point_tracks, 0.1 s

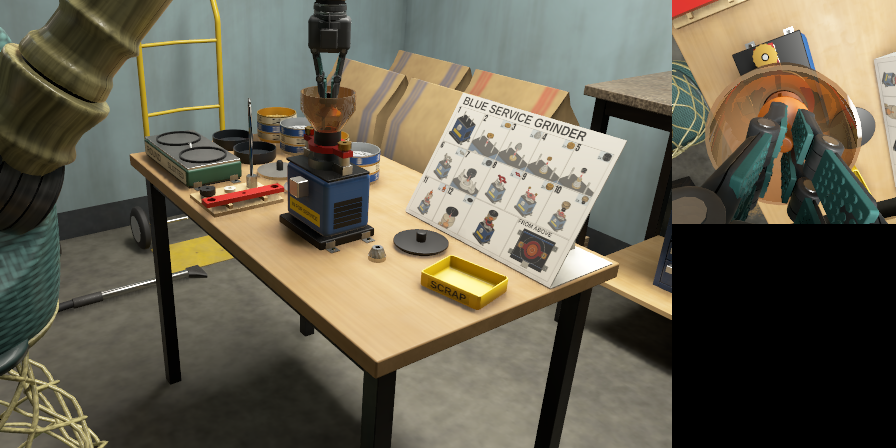R -15 -262 1325, -2 91 41, 100 3 -2, 8. Base. Camera 611, 2 -91 -41
0: (328.8, 30.3, 1.276)
1: (320.7, 91.9, 1.325)
2: (334.7, 92.3, 1.325)
base: (0.000, 0.000, 0.000)

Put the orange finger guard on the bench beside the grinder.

0: (328.9, 27.1, 1.274)
1: (321.5, 89.4, 1.319)
2: (334.1, 88.8, 1.327)
